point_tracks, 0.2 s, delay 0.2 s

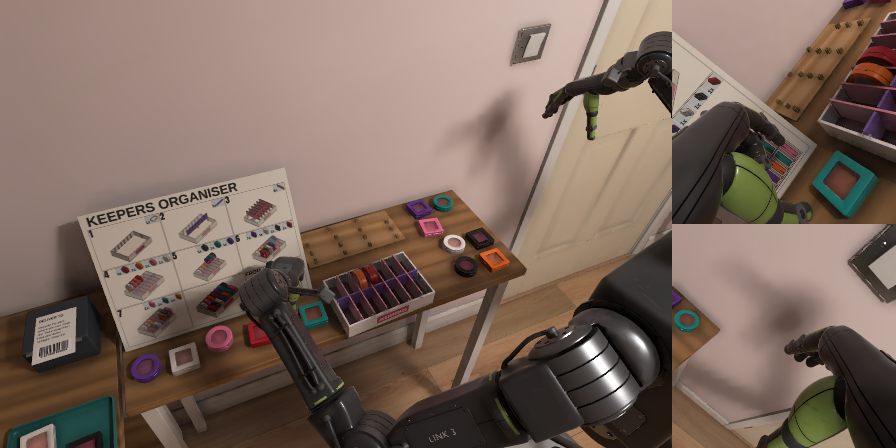R 543 -234 1031, 1 73 69, -54 -58 61, 96, tips 15 -12 123, 21 106 124, 4 106 125, -13 107 122, -28 104 102. L -83 148 953, 5 60 80, -11 80 -59, 43, tips 15 -7 124, 15 -86 126, 6 -43 74, -10 -40 66, -22 -39 60. Base. Camera 1621, -1 -73 -69
0: (587.7, 73.5, 0.949)
1: (590.1, 134.0, 0.996)
2: (547.1, 112.3, 1.067)
3: (0.015, -0.012, 0.123)
4: (0.021, 0.106, 0.124)
5: (0.004, 0.106, 0.125)
6: (-0.013, 0.107, 0.122)
7: (-0.028, 0.104, 0.102)
10: (288.6, 262.3, 0.857)
11: (293.9, 304.9, 0.934)
12: (298.7, 278.8, 0.972)
13: (0.015, -0.007, 0.124)
14: (0.015, -0.086, 0.126)
15: (0.006, -0.043, 0.074)
16: (-0.010, -0.040, 0.066)
17: (-0.022, -0.039, 0.060)
base: (0.000, 0.000, 0.000)

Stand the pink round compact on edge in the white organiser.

0: (587.7, 73.5, 0.949)
1: (590.0, 134.1, 0.996)
2: (547.1, 112.3, 1.067)
10: (274.1, 278.5, 0.839)
11: (266.9, 315.5, 0.923)
12: (279.2, 289.5, 0.957)
17: (-0.021, -0.039, 0.060)
